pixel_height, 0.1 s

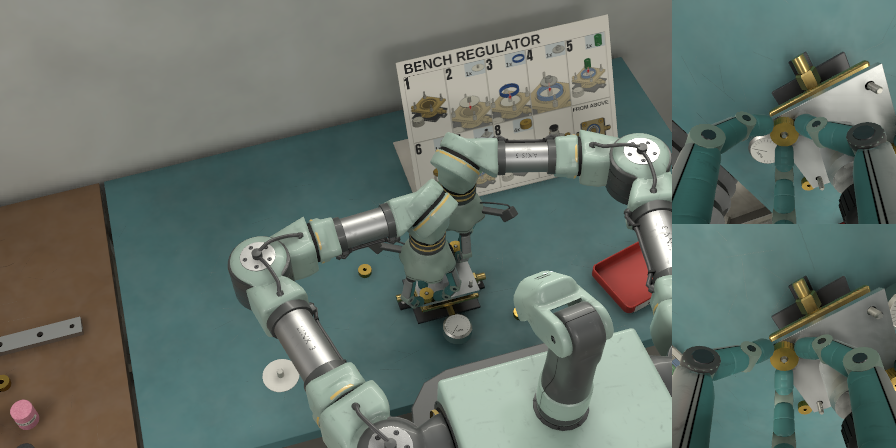R 116 1440 1059, 0 100 0, -71 0 -70, 22, tips 0 -19 144, 17 10 145, -16 9 146. L 57 1439 959, -1 100 0, -25 0 97, 22, tips 0 19 145, 16 -10 145, -17 -9 145. Base. Camera 1523, -6 79 61, 100 7 0

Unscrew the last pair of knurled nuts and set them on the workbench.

R455245083500507500484t500504499i491495496m509495496 L426292084500506500491t500497499i493505497m507504497 B500500500
